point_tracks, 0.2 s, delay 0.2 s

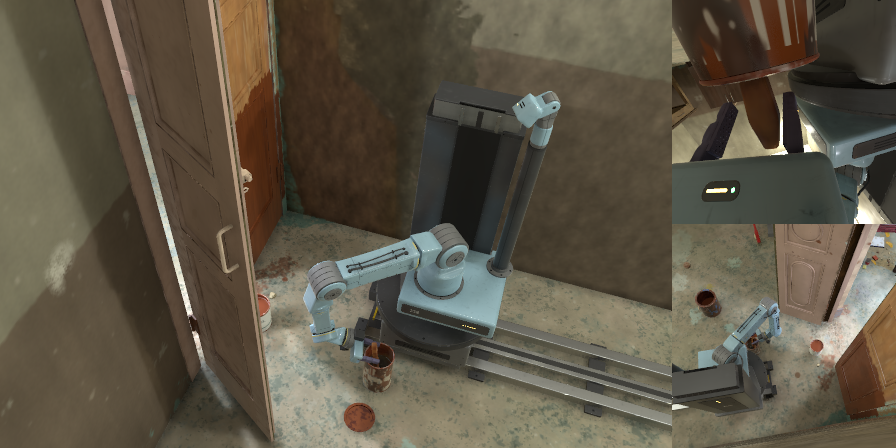R 138 419 2251, 93 29 21, 8 -73 68, 56. Base. Camera 2147, 1 -68 -74
0: (342.6, 335.7, 2.226)
1: (374.7, 354.2, 2.225)
2: (375.4, 335.3, 2.277)
base: (0.000, 0.000, 0.000)

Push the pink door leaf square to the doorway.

0: (335.5, 329.7, 2.210)
1: (367.8, 350.2, 2.205)
2: (368.7, 327.3, 2.268)
